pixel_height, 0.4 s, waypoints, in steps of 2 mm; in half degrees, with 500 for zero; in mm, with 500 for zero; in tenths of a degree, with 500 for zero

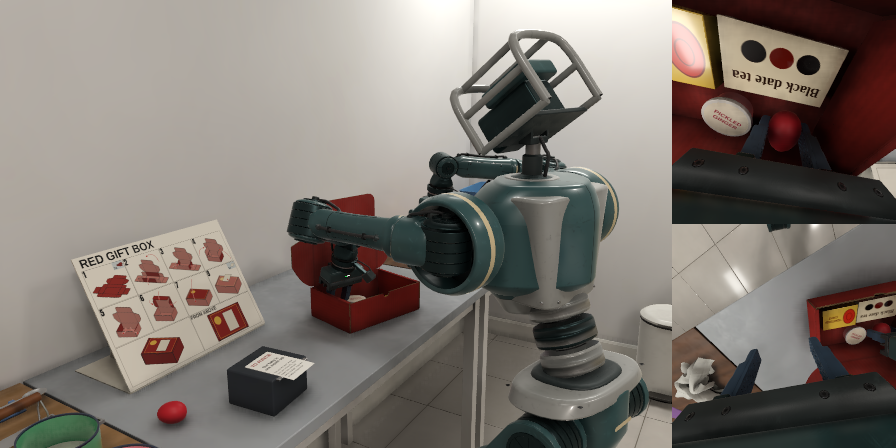R 258 425 1585, -9 99 11, -76 0 -65, 68. L -14 585 1511, -18 96 20, -78 -2 -62, 39. Base. Camera 1390, -1 23 97, 100 2 0

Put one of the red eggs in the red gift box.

R433238482 L335305402500500500515
